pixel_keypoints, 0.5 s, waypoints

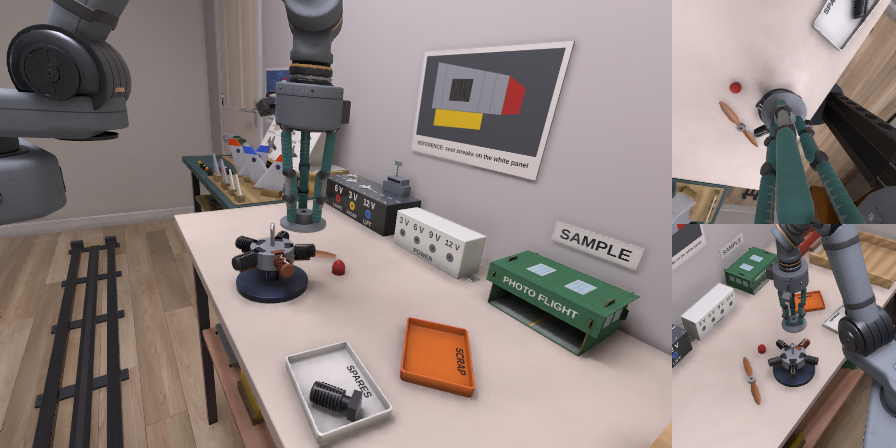R -54 -22 578, -8 93 36, 16 37 -92, 31. Base. Camera 1155, 6 -93 -36

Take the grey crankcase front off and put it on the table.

R509465488502563466504572514 B500500500
